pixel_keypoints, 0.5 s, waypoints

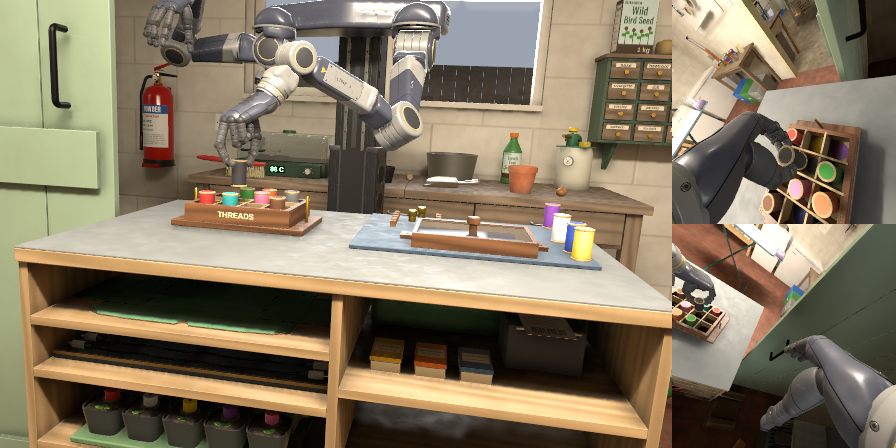R -393 -440 1356, -5 98 18, -36 15 -92, 96, tips 15 -12 123, 21 106 124, 4 106 125, -13 107 122, -28 104 102. L -194 -127 1103, -5 98 18, 83 -6 55, 25, tips 15 -25 124, 24 -65 125, 6 -65 125, -10 -43 56, -22 -42 51. Base. Camera 1115, 5 -98 -18

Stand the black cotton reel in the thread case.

R340156500354237500325227500t500500500 L404354509410444506395445513t501489498i499506498m500504499r500500500l500500500 B500500500
